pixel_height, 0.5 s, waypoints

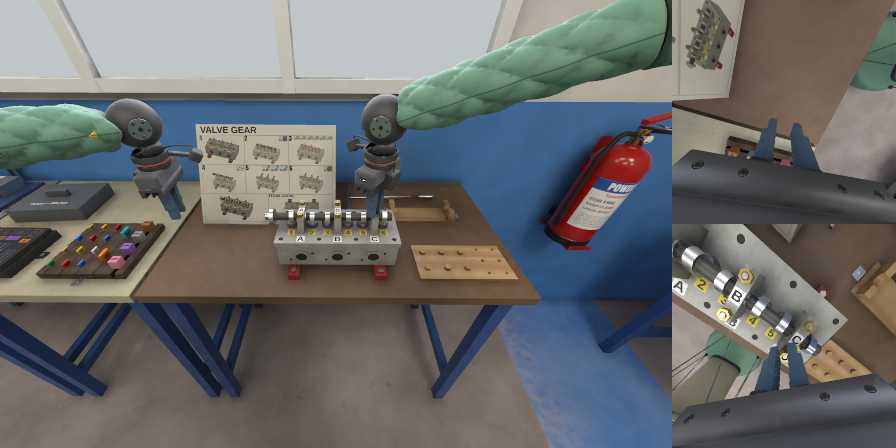R 91 367 496, 0 100 0, 64 0 77, 12. L -386 380 510, 1 100 0, 9 0 -100, 21. Base. Head 0 39. Camera 531, 0 64 77, 100 0 0

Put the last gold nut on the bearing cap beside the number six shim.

R375209163500607500488 L177210152500501501500 B500500500
